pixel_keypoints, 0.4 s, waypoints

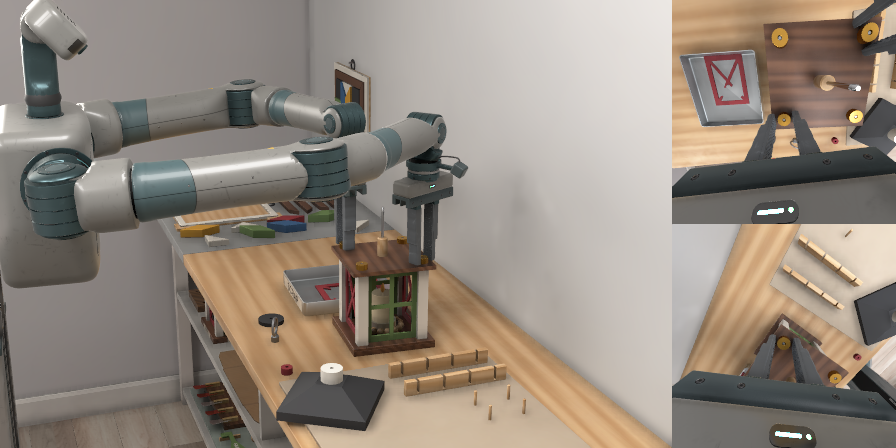R 174 65 2103, 1 95 31, -74 21 -64, 31. L 20 36 2189, 1 95 32, 35 29 -89, 31. Base. Camera 918, -1 -95 -31

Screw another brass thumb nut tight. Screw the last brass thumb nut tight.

R585462500581541504588553497 L508444500520525508496523492 B500500500
